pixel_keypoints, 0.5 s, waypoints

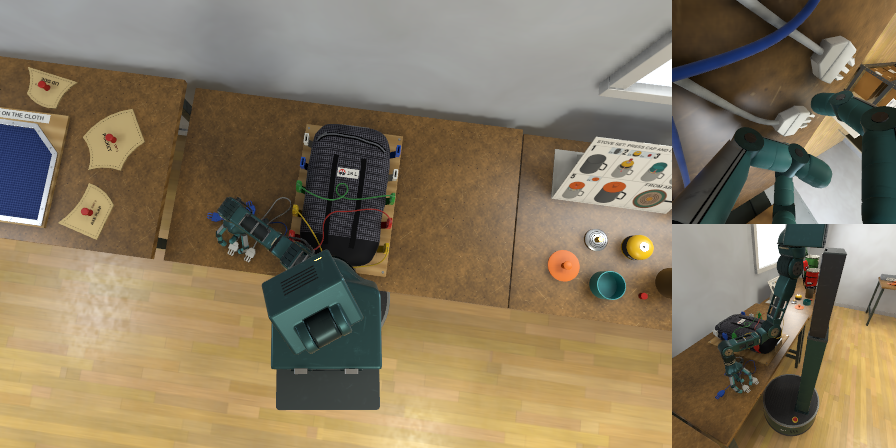R -363 69 1521, -26 67 69, -33 61 -72, 52, tips 0 30 106, 32 18 152, -32 18 153. Base. Camera 1524, -1 -12 -99

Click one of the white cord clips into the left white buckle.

R402493501403520496396534507t500500500i485491501m515491501 B500500500
